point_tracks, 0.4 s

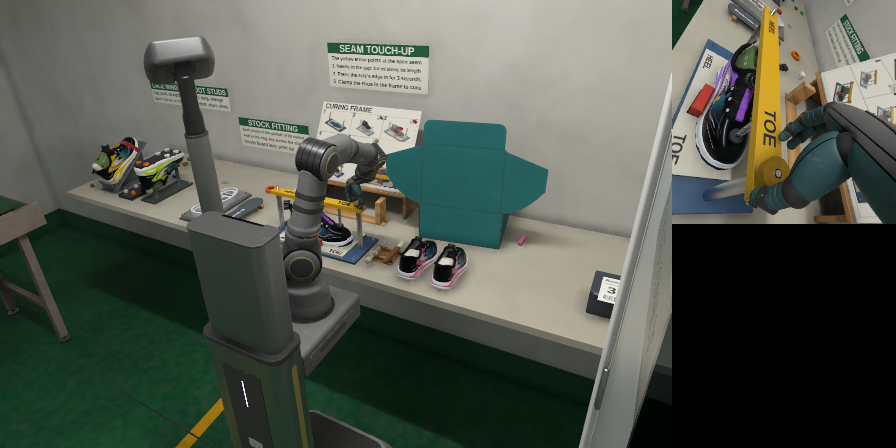R 63 -70 1646, 8 87 48, -47 -39 79, 56, tips 13 5 105, 17 74 106, 3 74 105. Base. Camera 922, -7 -87 -48
0: (352.1, 167.1, 1.588)
1: (360.3, 205.6, 1.616)
2: (348.6, 197.2, 1.676)
3: (0.013, 0.005, 0.105)
4: (0.017, 0.074, 0.106)
5: (0.003, 0.074, 0.105)
base: (0.000, 0.000, 0.000)

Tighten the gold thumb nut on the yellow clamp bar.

0: (344.8, 164.9, 1.608)
1: (352.2, 202.4, 1.640)
2: (342.4, 195.4, 1.692)
3: (0.013, 0.005, 0.104)
